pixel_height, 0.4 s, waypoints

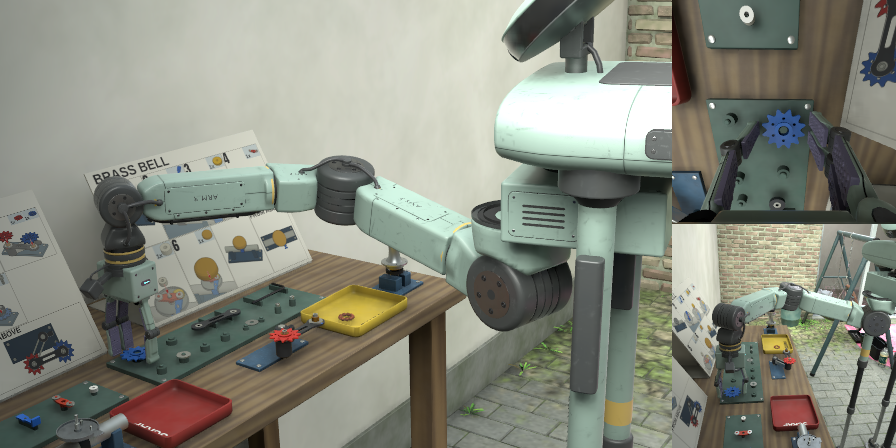R -352 643 1413, 0 100 0, -80 0 60, 62. Camera 675, -1 30 95, 100 4 0

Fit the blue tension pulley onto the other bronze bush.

R135346032500500500483
